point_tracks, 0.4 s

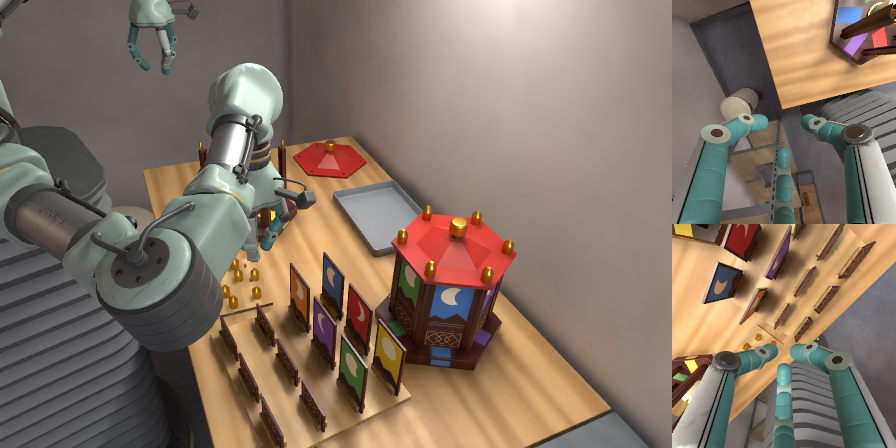R -124 34 794, -4 80 59, -84 29 -45, 17, tips 0 -17 147, 14 8 147, -14 8 146. L -406 -368 1191, -4 80 59, 62 49 -62, 43, tips 0 30 147, 25 -15 147, -25 -15 147. Base. Camera 713, 4 -80 -60
0: (249.6, 177.9, 0.723)
1: (265.3, 241.2, 0.802)
2: (243.1, 248.8, 0.785)
3: (0.000, -0.017, 0.147)
4: (0.014, 0.008, 0.147)
5: (-0.014, 0.008, 0.146)
10: (149.7, 8.2, 1.120)
11: (164.3, 67.1, 1.172)
12: (153.0, 58.9, 1.211)
13: (0.000, 0.030, 0.147)
14: (0.025, -0.015, 0.147)
15: (-0.025, -0.015, 0.147)
base: (0.000, 0.000, 0.000)

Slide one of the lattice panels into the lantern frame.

0: (249.3, 178.7, 0.721)
1: (264.9, 242.0, 0.801)
2: (242.8, 249.6, 0.784)
3: (0.000, -0.017, 0.148)
5: (-0.014, 0.009, 0.146)
10: (149.3, 7.8, 1.118)
11: (164.0, 66.9, 1.169)
12: (152.7, 58.6, 1.209)
14: (0.026, -0.015, 0.147)
15: (-0.026, -0.015, 0.147)
base: (0.051, 0.064, -0.075)
